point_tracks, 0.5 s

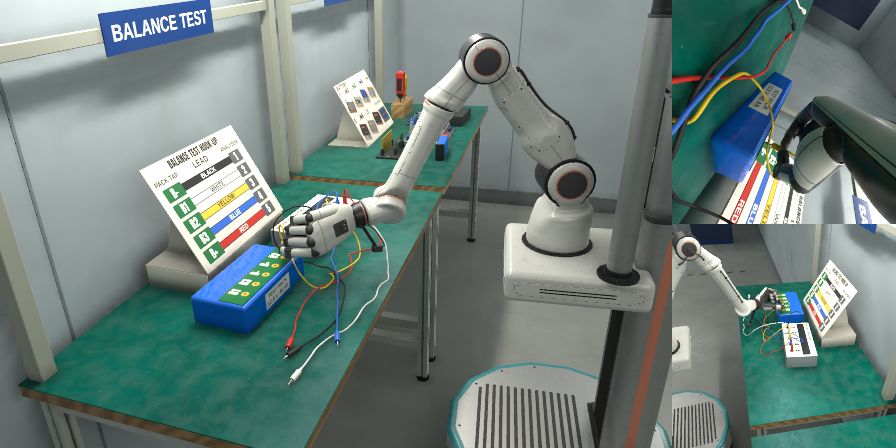R -138 48 1452, -91 9 41, -34 40 -85, 0, tips 25 53 155, 26 78 157, 9 64 89, -14 61 79, -31 59 72. Base. Camera 756, -5 -91 -42
0: (323.0, 238.0, 1.404)
1: (282.0, 240.1, 1.461)
2: (278.7, 243.5, 1.444)
3: (0.025, 0.053, 0.155)
4: (0.026, 0.078, 0.157)
5: (0.009, 0.064, 0.089)
6: (-0.014, 0.061, 0.079)
7: (-0.031, 0.059, 0.072)
base: (0.000, 0.000, 0.000)

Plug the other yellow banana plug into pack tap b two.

0: (323.2, 239.5, 1.405)
1: (282.2, 241.6, 1.463)
2: (278.9, 245.0, 1.446)
3: (0.026, 0.061, 0.151)
4: (0.027, 0.072, 0.154)
6: (-0.015, 0.062, 0.079)
7: (-0.030, 0.059, 0.073)
